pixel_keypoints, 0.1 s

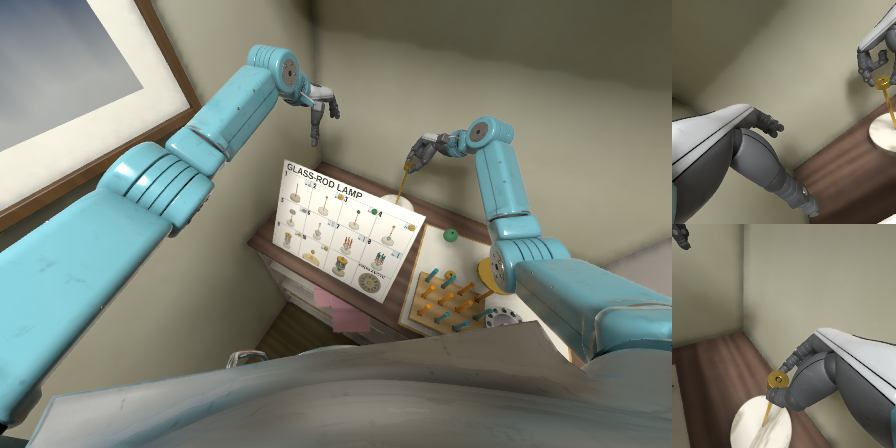R 224 -179 678, -46 52 72, -3 -82 57, 12, tips 15 27 125, 15 64 125, 7 45 63. L -29 -259 602, 10 47 88, -47 80 -38, 96, tips 15 12 123, 21 -106 124, 4 -106 125. Base. Camera 701, 0 -57 -82

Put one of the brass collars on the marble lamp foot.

R604364503573415508571408498t501513497i502488496m500500500 L481287500
